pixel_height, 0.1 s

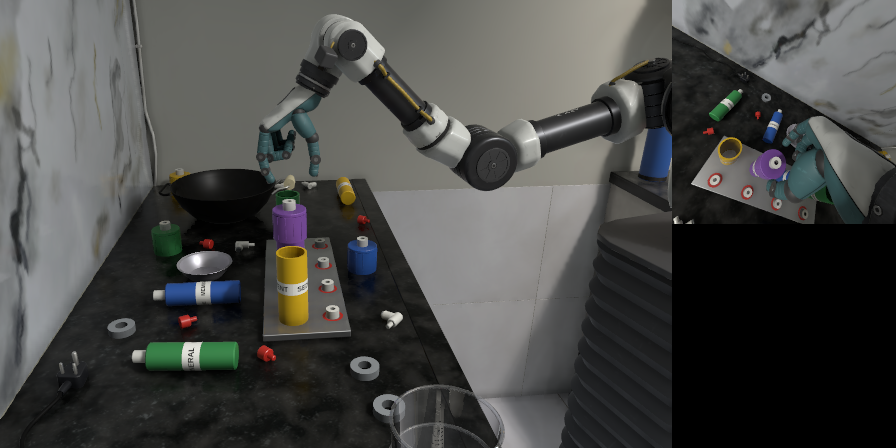R -74 263 883, 15 98 -12, -99 15 -2, 37, tips 15 11 124, 15 83 126, 7 43 75, -9 41 66, -21 39 60. Base. Camera 503, 0 37 93, 100 0 0

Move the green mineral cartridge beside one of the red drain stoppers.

R291171241500500500499t500500500i499500500m500500500l500500500 B519517499
